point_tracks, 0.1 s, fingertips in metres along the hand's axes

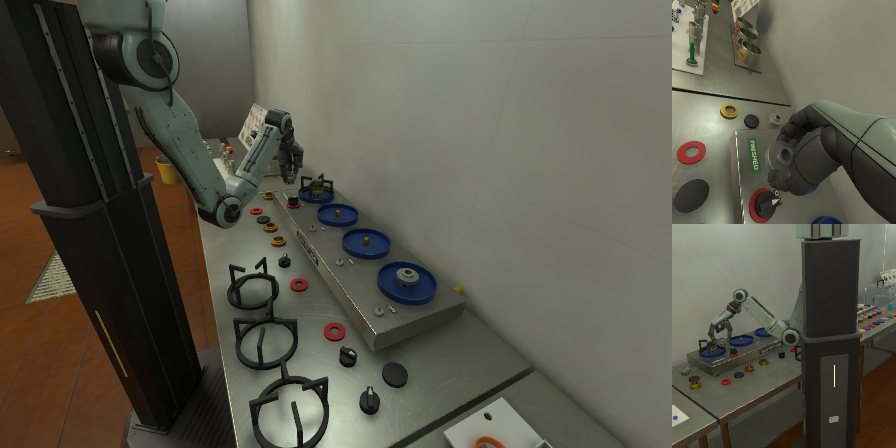R -189 -196 1203, -5 87 49, 24 -46 85, 46, tips 20 23 148, 32 88 150, 8 89 150, -14 51 67. Base. Camera 603, 4 -87 -48
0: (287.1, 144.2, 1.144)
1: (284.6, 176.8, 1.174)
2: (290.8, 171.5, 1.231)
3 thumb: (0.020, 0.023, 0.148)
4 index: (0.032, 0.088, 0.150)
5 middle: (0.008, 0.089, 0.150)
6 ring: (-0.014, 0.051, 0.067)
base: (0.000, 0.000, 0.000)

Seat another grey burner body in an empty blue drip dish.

0: (297.2, 141.7, 1.112)
1: (294.7, 174.7, 1.148)
2: (300.5, 170.7, 1.191)
3 thumb: (0.022, 0.054, 0.140)
4 index: (0.029, 0.073, 0.146)
5 middle: (0.007, 0.073, 0.145)
6 ring: (-0.014, 0.050, 0.068)
